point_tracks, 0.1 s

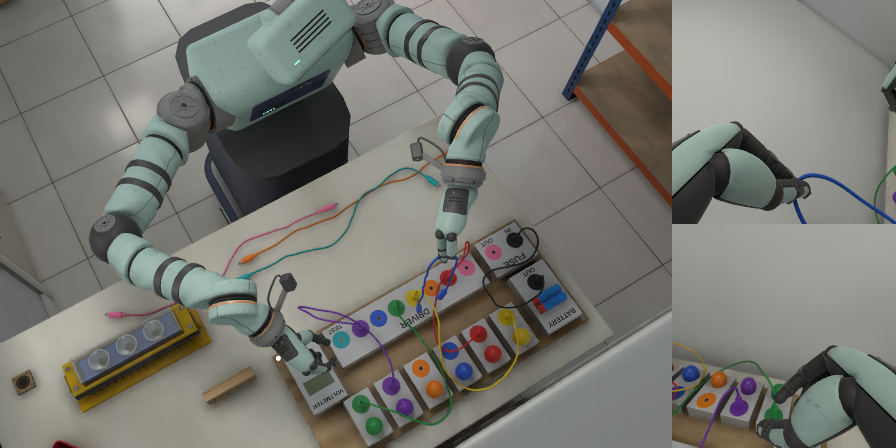R -13 218 1166, 60 10 79, 34 86 -37, 10, tips 13 23 105, 13 55 105, 6 36 63. L 168 51 1048, 5 78 63, 25 -62 75, 0, tips 19 -33 105, 15 -39 104, 5 -38 52. Base. Camera 2180, -1 -39 -92
0: (280.8, 354.6, 1.071)
1: (324.5, 342.6, 1.171)
2: (330.5, 359.3, 1.160)
3: (0.013, 0.023, 0.105)
4: (0.013, 0.055, 0.105)
5: (0.006, 0.036, 0.063)
10: (449.2, 193.4, 0.973)
11: (445.8, 252.2, 1.055)
12: (444.1, 260.7, 1.040)
13: (0.019, -0.033, 0.105)
14: (0.015, -0.039, 0.104)
15: (0.005, -0.038, 0.052)
base: (0.000, 0.000, 0.000)

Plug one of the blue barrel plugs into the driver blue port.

0: (280.8, 354.6, 1.070)
1: (324.4, 342.6, 1.171)
2: (330.5, 359.4, 1.160)
4: (0.013, 0.056, 0.105)
10: (449.1, 193.3, 0.972)
11: (445.8, 252.0, 1.055)
12: (444.1, 260.8, 1.040)
13: (0.015, -0.049, 0.099)
14: (0.017, -0.027, 0.099)
15: (0.005, -0.038, 0.053)
